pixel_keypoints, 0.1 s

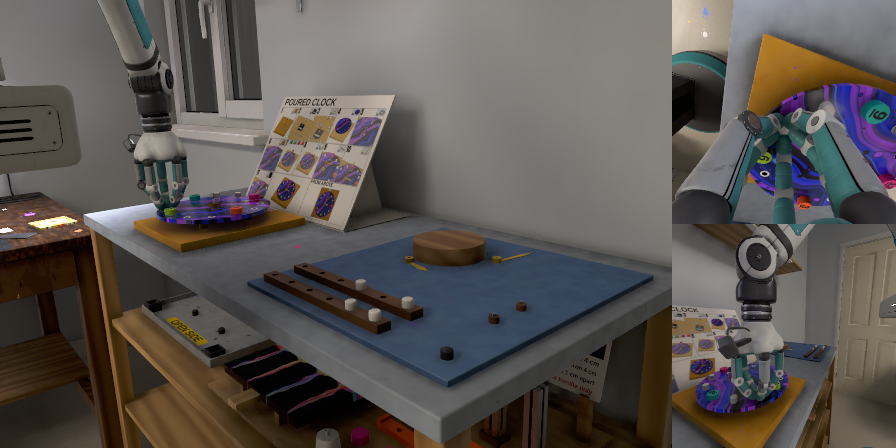R -360 -47 1194, 5 97 24, 100 -6 3, 10, tips 0 -12 148, 12 -4 147, 8 10 148, -8 11 148, -12 -4 147. Base. Camera 295, -4 -97 -24

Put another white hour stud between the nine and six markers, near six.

R324382500323467500340466500t500499500i501500500m500501500r499500500l499500500 B500500500
